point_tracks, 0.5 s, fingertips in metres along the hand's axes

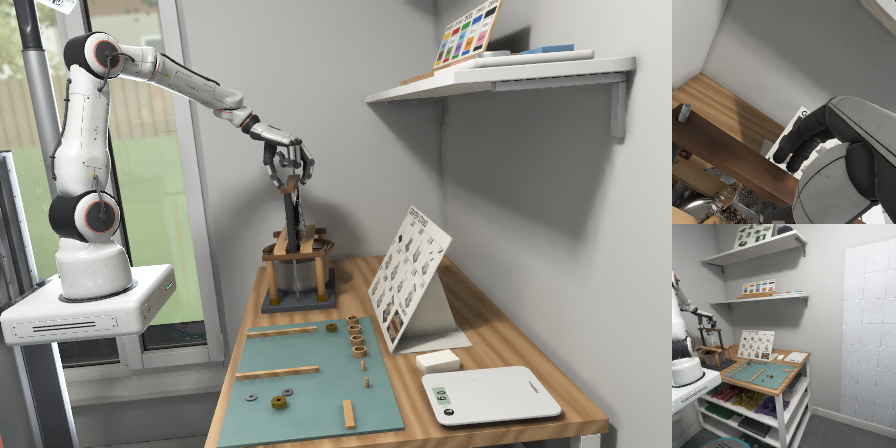R -137 -134 1549, 19 96 21, 98 -18 -4, 53, tips 21 29 176, 33 103 178, 9 103 177, -14 58 89, -31 56 80. Base. Camera 554, -8 -97 -21
0: (282.0, 140.6, 1.525)
1: (278.6, 181.7, 1.551)
2: (301.8, 177.2, 1.548)
3 thumb: (0.021, 0.029, 0.176)
4 index: (0.033, 0.103, 0.178)
5 middle: (0.009, 0.103, 0.177)
6 ring: (-0.014, 0.058, 0.089)
7 little: (-0.031, 0.056, 0.080)
base: (0.000, 0.000, 0.000)

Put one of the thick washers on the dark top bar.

0: (281.9, 138.8, 1.524)
1: (278.4, 179.9, 1.550)
2: (301.7, 175.5, 1.547)
3 thumb: (0.022, 0.029, 0.177)
5 middle: (0.009, 0.103, 0.178)
6 ring: (-0.014, 0.058, 0.093)
7 little: (-0.030, 0.056, 0.084)
